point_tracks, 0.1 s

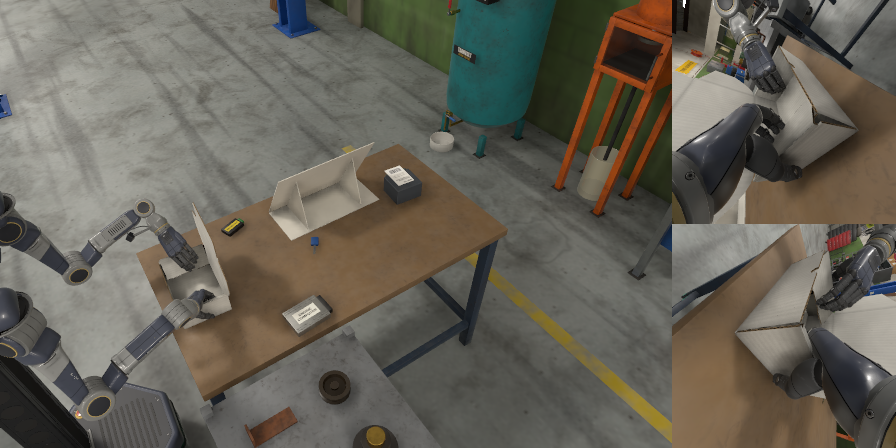R -423 297 1682, 49 45 75, -47 -59 66, 4, tips 16 33 124, 21 52 124, 5 52 125, -13 52 121, -28 51 109. L -536 136 1796, 42 59 69, -47 -51 72, 66, tips 15 -6 126, 19 -87 124, 3 -86 124, -12 -74 122, -27 -76 110. Base. Camera 2186, -4 -72 -69
0: (183.6, 299.6, 1.593)
1: (210.3, 314.0, 1.674)
2: (208.2, 309.0, 1.690)
3: (0.016, 0.033, 0.124)
4: (0.021, 0.052, 0.124)
5: (0.005, 0.052, 0.125)
6: (-0.013, 0.052, 0.121)
7: (-0.028, 0.051, 0.109)
10: (163.8, 241.8, 1.713)
11: (182.7, 254.2, 1.827)
12: (188.8, 267.6, 1.765)
13: (0.015, -0.006, 0.126)
14: (0.019, -0.087, 0.124)
15: (0.003, -0.086, 0.124)
16: (-0.012, -0.074, 0.122)
17: (-0.027, -0.076, 0.110)
base: (0.000, 0.000, 0.000)

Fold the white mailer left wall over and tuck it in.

0: (184.0, 300.4, 1.596)
1: (210.1, 314.6, 1.679)
2: (208.4, 310.4, 1.692)
3: (0.019, 0.061, 0.112)
4: (0.021, 0.049, 0.123)
5: (0.005, 0.040, 0.118)
6: (-0.012, 0.046, 0.118)
7: (-0.025, 0.046, 0.107)
10: (167.4, 246.0, 1.738)
11: (184.4, 258.0, 1.851)
12: (190.4, 269.9, 1.802)
14: (0.020, -0.074, 0.125)
15: (0.004, -0.078, 0.125)
